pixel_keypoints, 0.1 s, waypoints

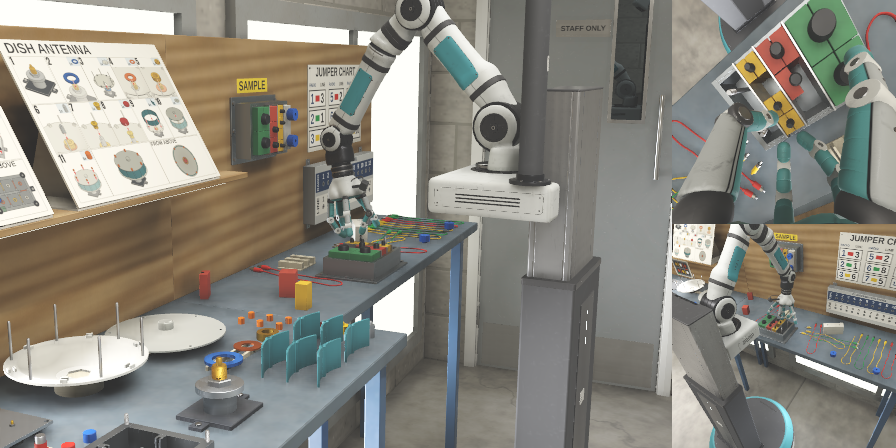R 46 19 2235, 18 98 6, -90 14 42, 34, tips 0 -24 146, 97 -32 141, 14 21 147, -15 20 147, -97 -32 140. Base. Camera 540, 0 -98 -19

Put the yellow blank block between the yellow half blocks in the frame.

R508439497526502496505507498t500498500i506498496m501501500r499502500l494498496 B499500500
